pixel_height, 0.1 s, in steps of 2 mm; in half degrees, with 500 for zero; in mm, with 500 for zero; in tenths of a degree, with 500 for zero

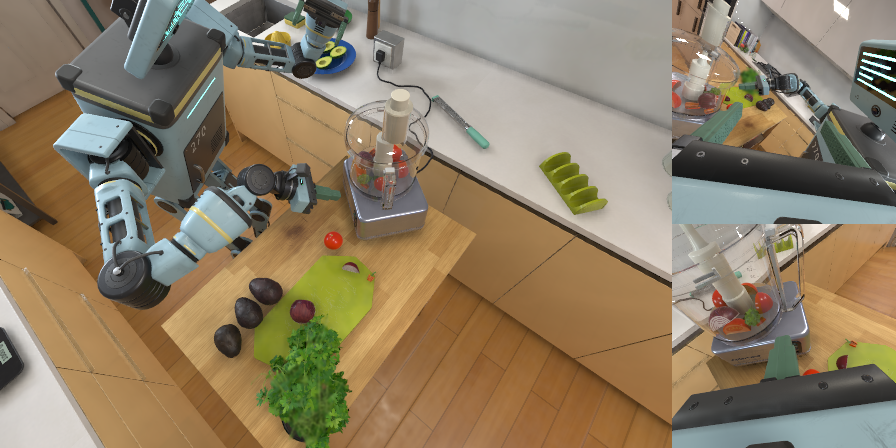R -39 672 484, 82 55 17, 21 0 -98, 0. L -76 474 889, -23 10 -97, -90 -40 17, 110. Base. Camera 1773, -5 86 51, 100 5 0

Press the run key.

R330207525501499499501 L316029649 B500500500
